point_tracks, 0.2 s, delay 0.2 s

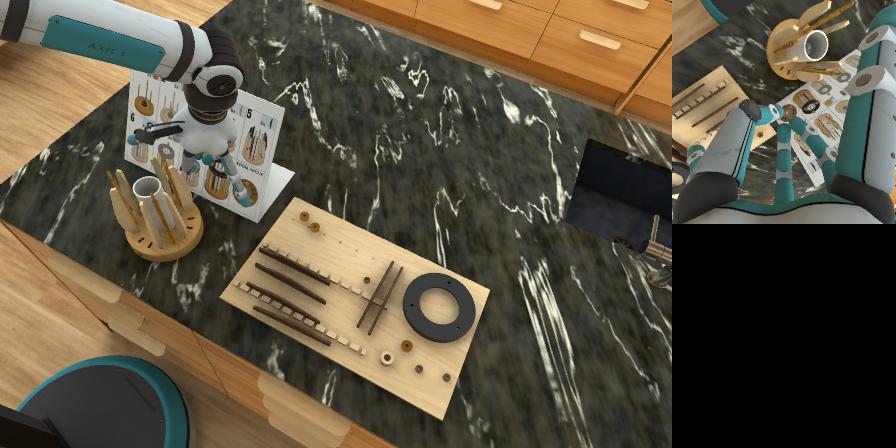R -253 -117 829, -34 41 84, 36 -77 52, 12, tips 0 -14 146, 111 -36 131, 9 12 146, -8 11 146, -113 -37 129. Base. Camera 954, 7 -55 -83
0: (204.8, 120.7, 0.728)
1: (194.0, 166.1, 0.820)
2: (203.2, 154.0, 0.837)
3: (0.000, -0.014, 0.146)
4: (0.111, -0.036, 0.131)
5: (0.009, 0.012, 0.146)
6: (-0.008, 0.011, 0.146)
7: (-0.113, -0.037, 0.129)
base: (0.000, 0.000, 0.000)

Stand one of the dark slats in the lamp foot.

0: (218.8, 148.2, 0.694)
1: (214.8, 185.0, 0.800)
2: (232.1, 179.1, 0.810)
4: (0.114, -0.037, 0.128)
7: (-0.112, -0.037, 0.130)
